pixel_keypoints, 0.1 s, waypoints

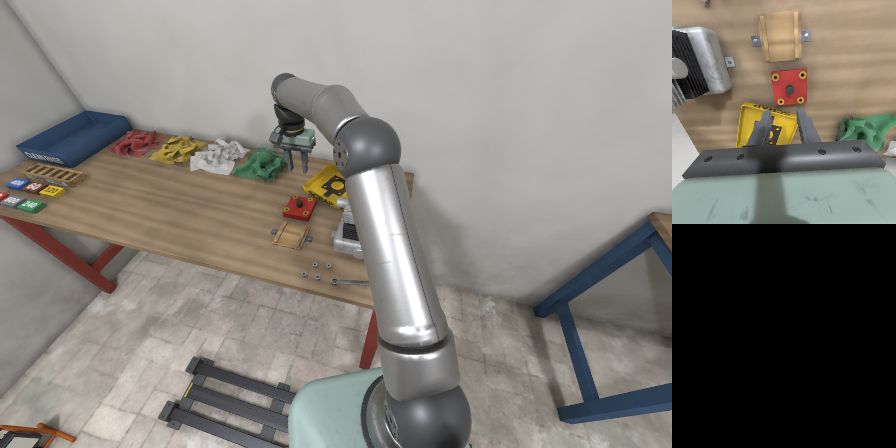R -116 -173 802, 1 66 75, -97 -19 18, 36. Head -10 48. Camera 679, 0 -66 -75

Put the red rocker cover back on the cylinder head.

R456399597469447587453442586 E499500
